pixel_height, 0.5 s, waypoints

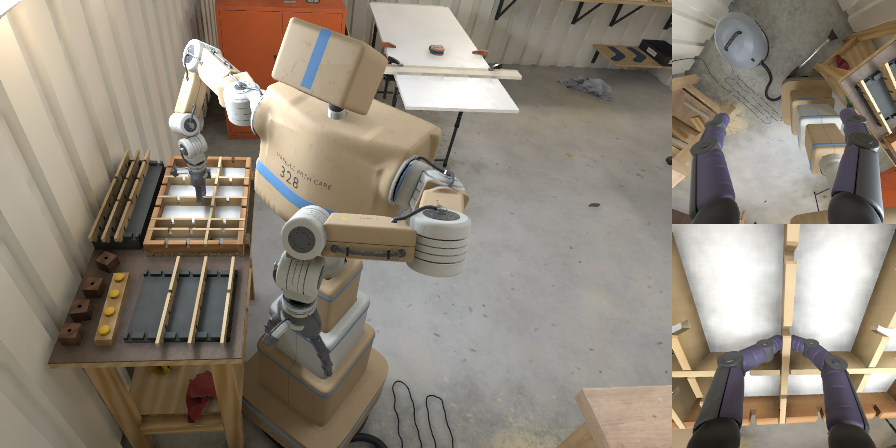R -382 1085 1208, -1 100 6, -7 -6 100, 2, tips 0 -7 143, 0 11 146. L -10 802 470, 0 100 0, -81 0 58, 126, tips 0 75 146, 0 -74 147. Base. Camera 1137, 6 69 72, 100 -8 0

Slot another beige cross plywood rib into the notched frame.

R197187101494508500521t500486502i500510501 L296347336500500500500 B500500500
